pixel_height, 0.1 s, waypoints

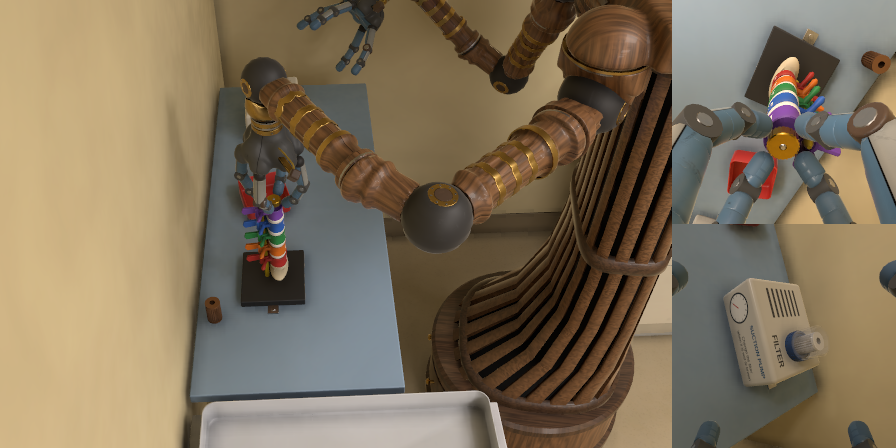R -23 1128 1794, -70 50 -51, -65 -16 74, 195, tips 0 -110 179, 109 0 179, 0 109 179, -109 0 179. L -131 1072 1148, 0 100 0, -28 0 -96, 34, tips 0 26 179, 27 0 179, 0 -27 179, -27 0 179. Base. Camera 1328, 0 71 71, 100 0 0

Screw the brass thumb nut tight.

R328046199t500500500i500500500m500500500r500500500 L272197254500455500499t500499500i499500499m500500500r500500500 B500500500
